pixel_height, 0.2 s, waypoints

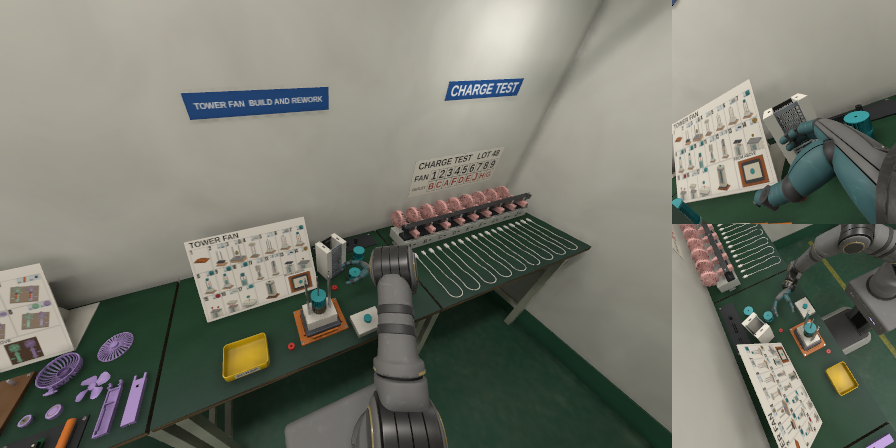R 39 642 547, -94 29 -16, -17 0 99, 64, tips 13 1 105, 20 77 105, 6 77 105. Base. Camera 775, 0 60 80, 100 0 0

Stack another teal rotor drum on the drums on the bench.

R337283144500484501501t500500500i500500500m500500500 B500500500
